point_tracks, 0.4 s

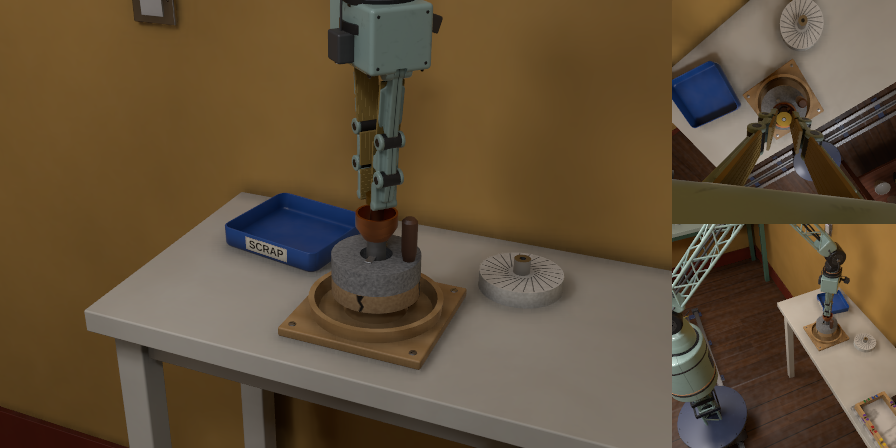R 53 -50 1162, 0 90 44, 41 40 -82, 27. Camera 661, -1 -90 -44
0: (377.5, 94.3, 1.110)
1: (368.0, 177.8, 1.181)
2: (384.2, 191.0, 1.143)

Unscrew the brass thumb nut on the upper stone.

0: (377.5, 94.3, 1.110)
1: (365.5, 175.7, 1.187)
2: (387.0, 193.2, 1.136)
